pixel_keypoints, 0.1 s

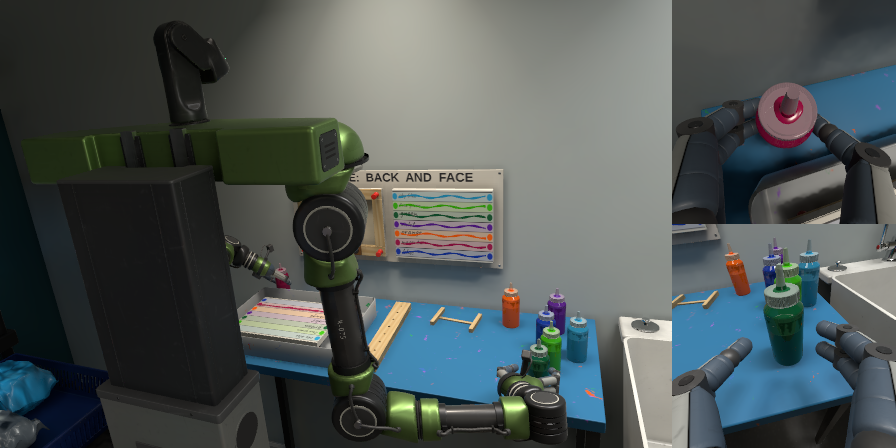R 450 341 1178, 54 -5 84, 84 9 -54, 64, tips 0 -41 145, 12 40 147, -12 40 147. L -192 200 1840, 54 47 70, 73 15 -66, 41, tips 0 30 145, 12 -27 146, -12 -29 146. Base. Camera 805, -10 -95 -30

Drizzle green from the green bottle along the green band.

R685739525678707524718722522t500500500i500500500m500500500 L424562500452586497439579501t500503500i500497500m500497500 B500500500
